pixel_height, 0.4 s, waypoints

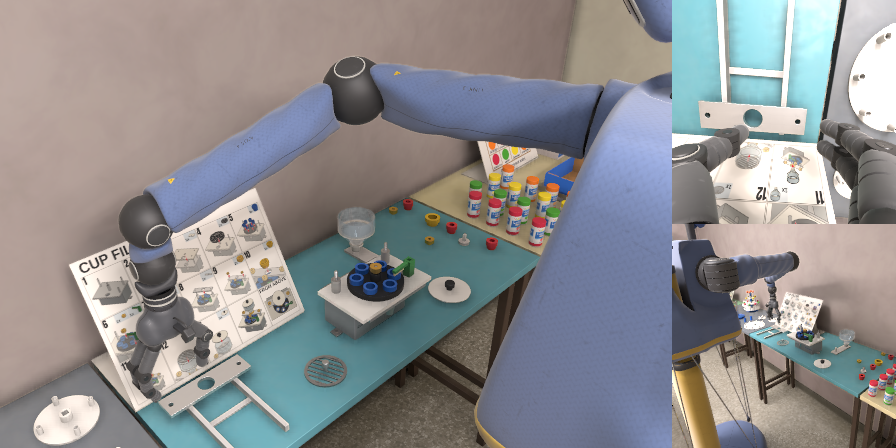R -326 866 873, 1 100 0, -71 1 -70, 92, tips 0 -58 177, 15 57 178, -15 56 178. Base. Camera 961, -1 52 86, 100 1 0

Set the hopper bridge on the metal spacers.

R178382065500502500501t500500500i500500500m500500500 B500500500
